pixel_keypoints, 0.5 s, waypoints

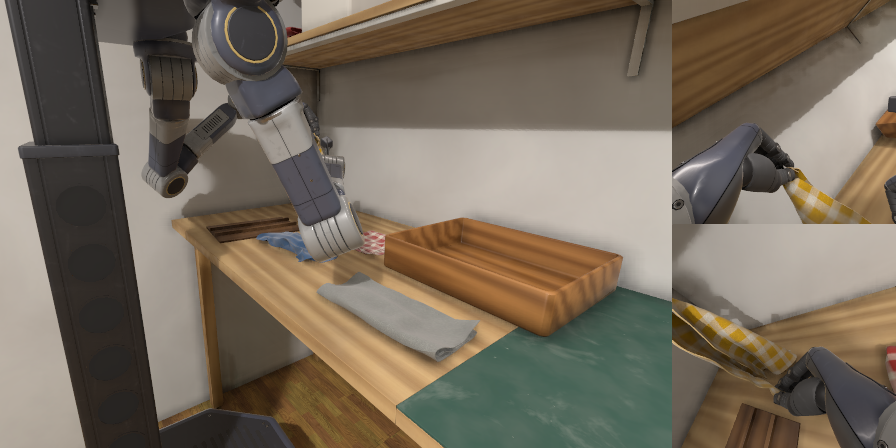R -65 -71 1084, -65 27 71, 76 17 63, 0, tips 14 39 125, 21 50 126, 4 48 126, -13 47 122, -28 49 109. L -66 -280 1107, 65 70 30, -75 66 6, 0, tips 15 -38 126, 20 -51 126, 3 -48 126, -13 -47 122, -28 -49 109. Base. Camera 1070, 1 -96 -27

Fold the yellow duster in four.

R506425465480455469485456469t502517494i499491497m500495498r500501500l500501500 L451316501474366503479360504t502482494i499510496m501505498r500500500l500499500 B500500500
